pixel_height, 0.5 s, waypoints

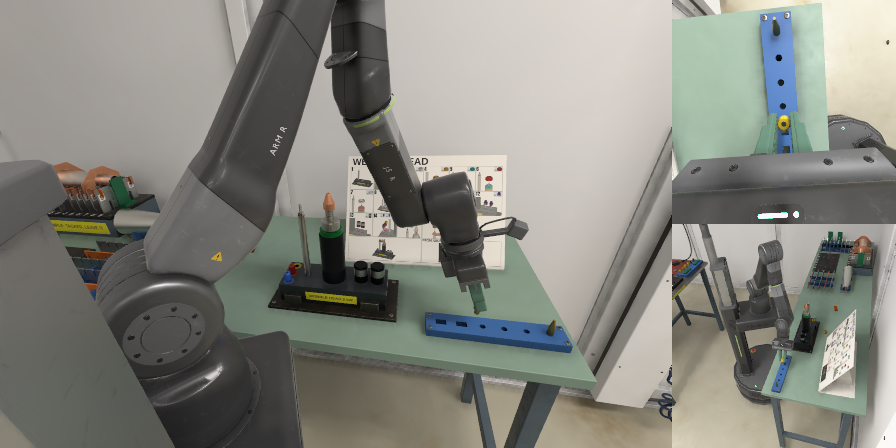R 250 418 451, 33 94 -6, -21 1 -98, 14. Base. Camera 504, -3 46 89, 100 6 0

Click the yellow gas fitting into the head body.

R385273160500492500486 B500500500
